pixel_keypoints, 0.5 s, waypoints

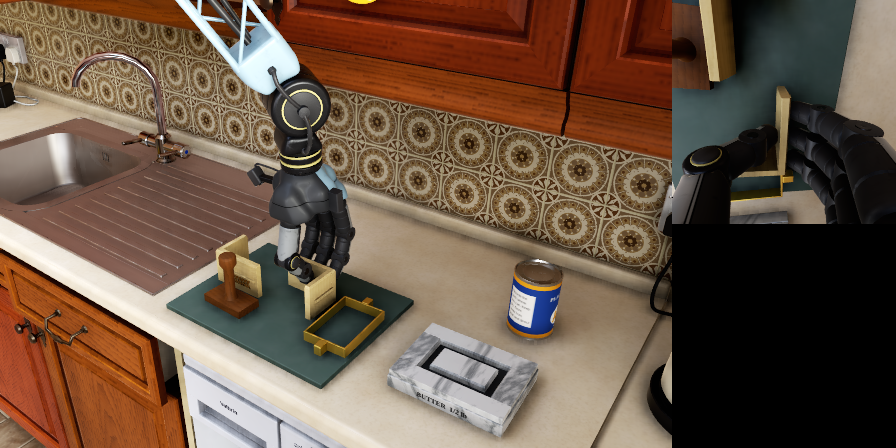R -36 64 1007, 7 83 55, 60 -48 65, 8, tips 0 -18 176, 30 13 178, 0 13 178, -30 13 178. Camera 1428, 0 -88 -48

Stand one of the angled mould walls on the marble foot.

R477429470480536475487526470t500518492i500491497m500491497r500490497
